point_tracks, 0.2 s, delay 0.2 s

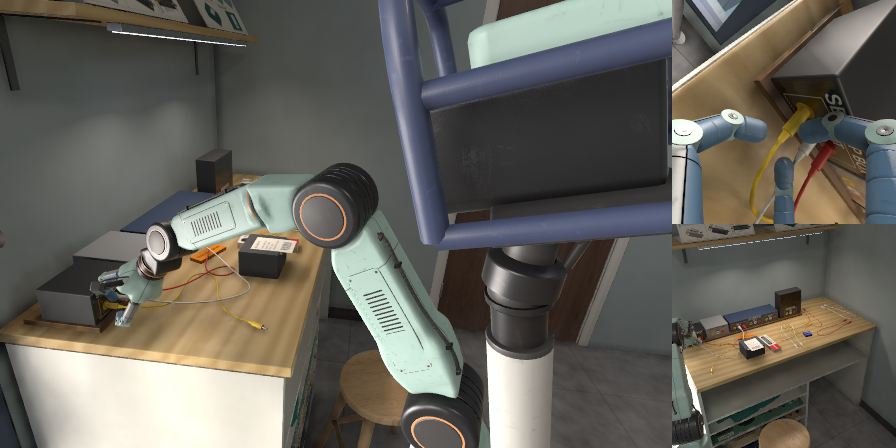R -463 177 853, -65 60 47, -20 -73 65, 33, tips 0 -24 132, 20 11 132, -23 13 133. Base. Camera 569, 7 -92 -39
0: (143.7, 275.5, 0.797)
1: (118.3, 316.3, 0.836)
2: (122.0, 294.8, 0.871)
3: (0.000, -0.024, 0.132)
4: (0.020, 0.011, 0.132)
5: (-0.023, 0.013, 0.133)
base: (0.000, 0.000, 0.000)

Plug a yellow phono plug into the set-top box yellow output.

0: (146.3, 270.0, 0.795)
1: (120.5, 312.5, 0.831)
2: (123.3, 290.2, 0.867)
3: (0.000, -0.024, 0.133)
4: (0.025, 0.014, 0.134)
5: (-0.022, 0.012, 0.133)
